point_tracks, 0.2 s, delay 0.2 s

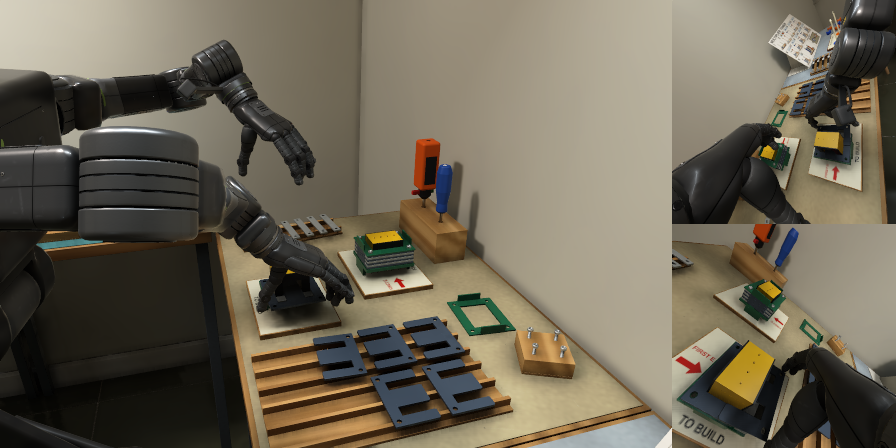R -53 129 865, 3 90 44, 96 -15 25, 96, tips 15 -25 117, 21 93 126, 4 97 126, -13 117 116, -29 114 95. L -118 -88 942, 7 91 40, -85 -15 50, 96, tips 15 21 119, 22 -113 120, 4 -99 125, -13 -114 118, -28 -111 98. Base. Camera 529, 0 -91 -42
0: (299.6, 236.6, 0.812)
1: (269.8, 306.2, 0.850)
2: (336.6, 293.2, 0.879)
3: (0.015, -0.025, 0.117)
4: (0.021, 0.093, 0.126)
5: (0.004, 0.097, 0.126)
6: (-0.013, 0.117, 0.116)
7: (-0.029, 0.114, 0.095)
10: (262.0, 109.6, 0.893)
11: (246.3, 171.8, 0.970)
12: (296.3, 178.4, 0.913)
13: (0.015, 0.021, 0.119)
14: (0.022, -0.113, 0.120)
15: (0.004, -0.099, 0.125)
16: (-0.013, -0.114, 0.118)
17: (-0.028, -0.111, 0.098)
base: (0.000, 0.000, 0.000)

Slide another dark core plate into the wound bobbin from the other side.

0: (274.1, 243.7, 0.786)
1: (241.7, 314.7, 0.822)
2: (312.0, 303.5, 0.852)
5: (0.004, 0.098, 0.126)
6: (-0.013, 0.118, 0.115)
7: (-0.029, 0.114, 0.096)
10: (261.9, 109.4, 0.892)
11: (246.2, 171.7, 0.970)
12: (296.3, 178.3, 0.912)
